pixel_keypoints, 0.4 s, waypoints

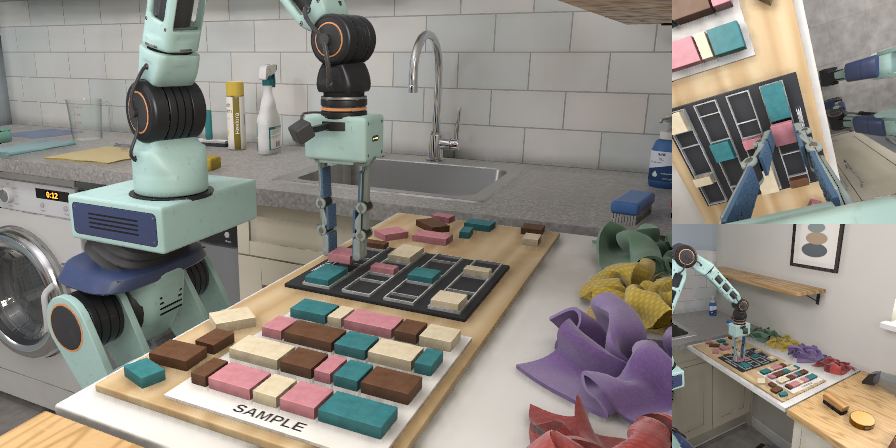R 12 26 929, 1 97 26, -88 -12 47, 35. Base. Camera 325, 0 -96 -26

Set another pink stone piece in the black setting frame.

R508409502523535504493527500 B500500500
